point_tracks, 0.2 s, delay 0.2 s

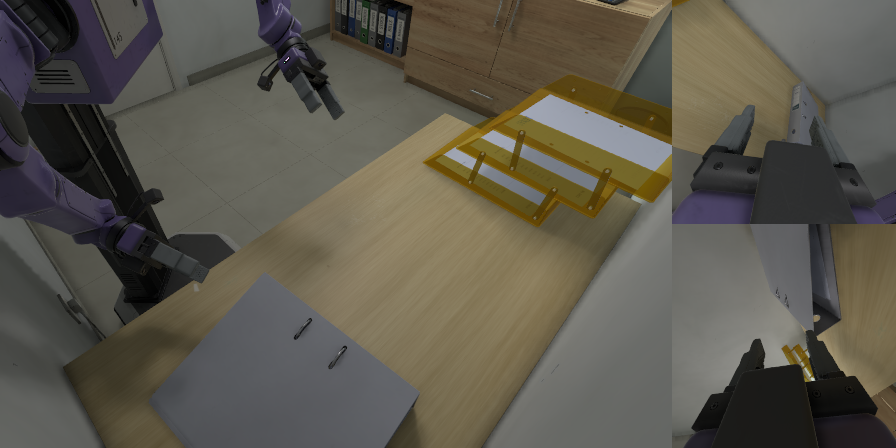R -250 82 688, 91 42 -6, -8 30 95, 60. L -21 -234 783, 47 86 -20, -50 8 -86, 80. Camera 698, 1 -68 -74
0: (134.7, 240.8, 0.695)
1: (187.4, 265.0, 0.650)
2: (199.6, 273.4, 0.726)
10: (297.5, 60.8, 0.807)
11: (310.8, 102.3, 0.740)
12: (336.9, 111.1, 0.826)

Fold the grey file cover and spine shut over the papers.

done
